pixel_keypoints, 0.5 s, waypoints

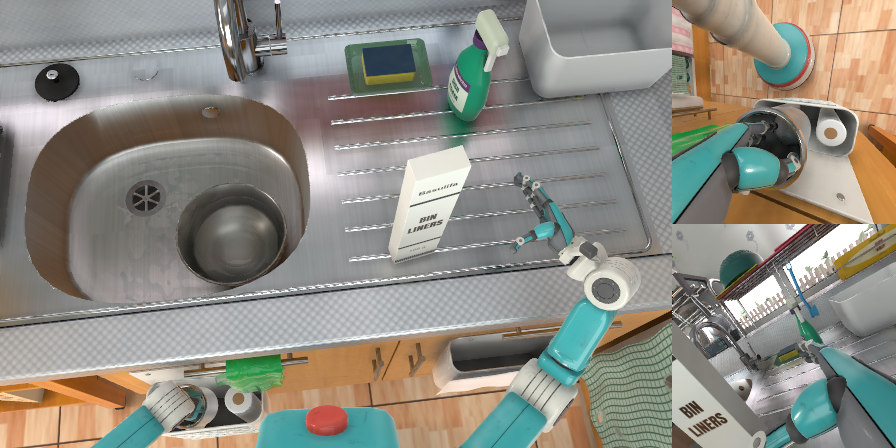R 243 -17 861, -98 -14 14, 18 -91 38, 63, tips 10 -25 70, 14 87 70, 2 88 71, -8 88 69, -21 83 54. L -289 316 1094, -60 -5 80, -70 -45 -56, 46, tips 14 -32 78, 15 -82 76, 4 -94 74, -9 -86 74, -14 -25 36. Camera 1676, 0 -38 -92

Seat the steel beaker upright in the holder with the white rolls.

R760499500669519501674444499t500499501i500500500m500499500r500500500l500500500 L370789532322750526361769533t517549497i500501500m499493493r494491491
